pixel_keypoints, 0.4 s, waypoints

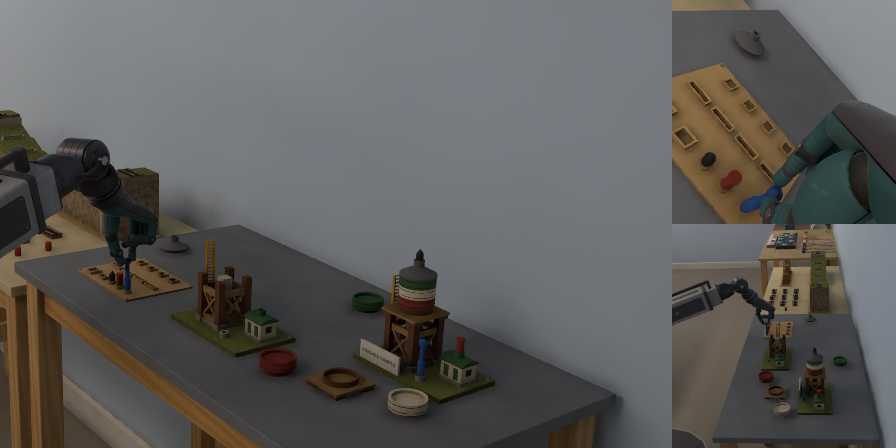R -377 59 1864, -6 96 28, 59 -20 78, 0, tips 15 35 122, 16 61 122, 6 36 87, -9 31 78, -18 32 70. Base. Camera 678, 5 -96 -28

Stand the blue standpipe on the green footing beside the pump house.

R292454501t501508498i500498500m500499497r500499496l502499496 B500500500
